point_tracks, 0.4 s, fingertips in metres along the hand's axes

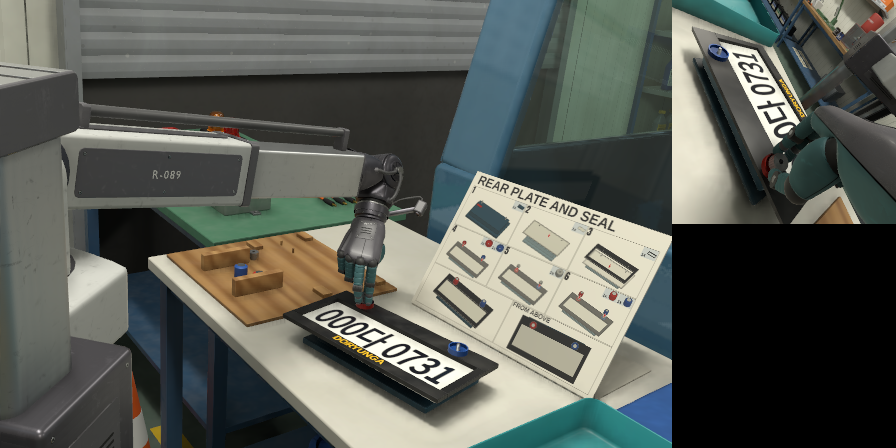R 54 128 1341, -8 94 34, -24 31 -92, 17, tips 15 32 122, 24 63 123, 6 64 123, -8 29 65, -17 31 56. Base. Camera 1444, 8 -94 -34
0: (371.2, 231.7, 1.300)
1: (366.6, 289.0, 1.358)
2: (362.6, 297.0, 1.324)
3 thumb: (0.015, 0.032, 0.122)
4 index: (0.024, 0.063, 0.123)
5 middle: (0.006, 0.064, 0.123)
6 ring: (-0.008, 0.029, 0.065)
7 little: (-0.017, 0.031, 0.056)
base: (0.000, 0.000, 0.000)

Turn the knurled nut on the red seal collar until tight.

0: (369.7, 231.5, 1.302)
1: (358.9, 287.7, 1.361)
2: (368.4, 297.8, 1.324)
3 thumb: (0.014, 0.028, 0.122)
4 index: (0.024, 0.068, 0.123)
5 middle: (0.006, 0.068, 0.123)
6 ring: (-0.008, 0.029, 0.064)
7 little: (-0.017, 0.031, 0.057)
